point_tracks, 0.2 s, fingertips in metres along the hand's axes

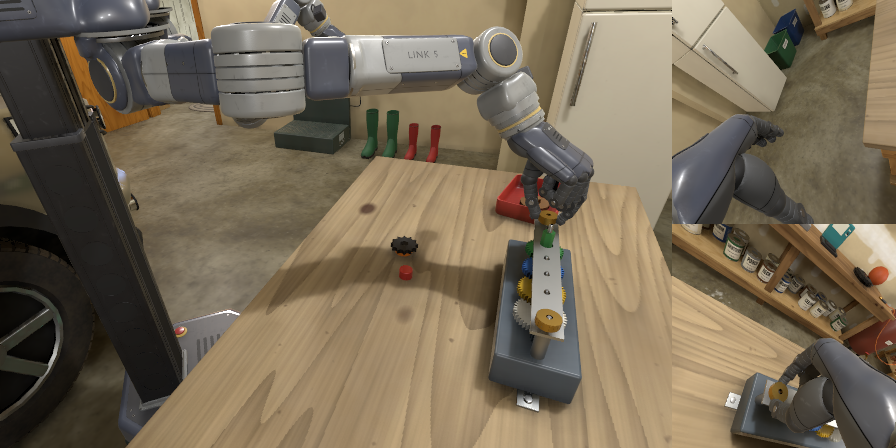R 312 -15 584, 7 85 52, 82 26 -52, 8, tips 15 31 124, 15 64 125, 7 45 63, -10 42 56, -22 42 51. L 25 -388 1066, 5 84 54, -95 21 -25, 96, tips 15 12 123, 21 -106 124, 4 -106 125, -13 -107 122, -28 -104 102. Base. Camera 429, -5 -84 -53
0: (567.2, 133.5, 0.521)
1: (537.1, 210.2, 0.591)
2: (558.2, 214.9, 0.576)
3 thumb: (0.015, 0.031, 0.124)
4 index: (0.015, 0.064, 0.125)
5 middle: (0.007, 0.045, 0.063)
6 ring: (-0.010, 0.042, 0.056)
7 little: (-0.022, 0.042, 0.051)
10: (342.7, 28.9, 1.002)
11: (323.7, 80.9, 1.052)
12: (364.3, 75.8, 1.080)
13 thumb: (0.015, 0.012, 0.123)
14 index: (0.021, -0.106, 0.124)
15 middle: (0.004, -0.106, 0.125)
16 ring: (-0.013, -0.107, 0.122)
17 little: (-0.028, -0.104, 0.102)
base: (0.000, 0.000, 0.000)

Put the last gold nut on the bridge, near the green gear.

0: (567.9, 133.7, 0.520)
1: (540.7, 210.9, 0.589)
2: (555.3, 214.8, 0.577)
3 thumb: (0.015, 0.032, 0.123)
4 index: (0.015, 0.062, 0.125)
5 middle: (0.007, 0.044, 0.063)
7 little: (-0.021, 0.041, 0.051)
10: (342.7, 28.8, 1.001)
11: (323.6, 80.9, 1.051)
12: (364.3, 75.7, 1.080)
